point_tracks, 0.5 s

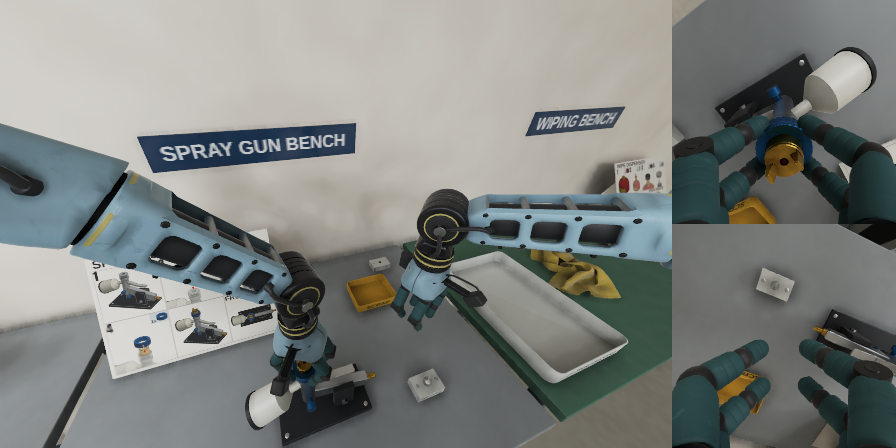R 159 174 459, 0 84 55, -76 36 -54, 24, tips 19 -20 131, 19 20 131, -19 20 131, -19 -20 131. L -57 265 431, 0 84 54, -98 -12 18, 21, tips 20 18 129, 19 -19 130, -19 -18 130, -19 19 130. Base. Camera 634, 0 -84 -54
0: (428.1, 266.4, 0.394)
1: (421.2, 304.7, 0.471)
2: (408.6, 317.2, 0.447)
3: (0.019, -0.020, 0.131)
4: (0.019, 0.020, 0.131)
5: (-0.019, 0.020, 0.131)
6: (-0.019, -0.020, 0.131)
10: (298.8, 327.2, 0.365)
11: (293.8, 363.1, 0.434)
12: (314.9, 368.1, 0.427)
13: (0.020, 0.018, 0.129)
14: (0.019, -0.019, 0.130)
15: (-0.019, -0.018, 0.130)
16: (-0.019, 0.019, 0.130)
base: (0.000, 0.000, 0.000)

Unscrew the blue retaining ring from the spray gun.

0: (428.1, 266.3, 0.394)
1: (421.3, 304.7, 0.471)
2: (408.7, 317.1, 0.447)
3: (0.019, -0.020, 0.130)
6: (-0.019, -0.020, 0.130)
10: (298.8, 326.0, 0.363)
11: (292.6, 359.5, 0.436)
12: (316.0, 370.6, 0.420)
13: (0.019, 0.023, 0.130)
14: (0.019, -0.024, 0.130)
15: (-0.019, -0.024, 0.130)
16: (-0.019, 0.024, 0.130)
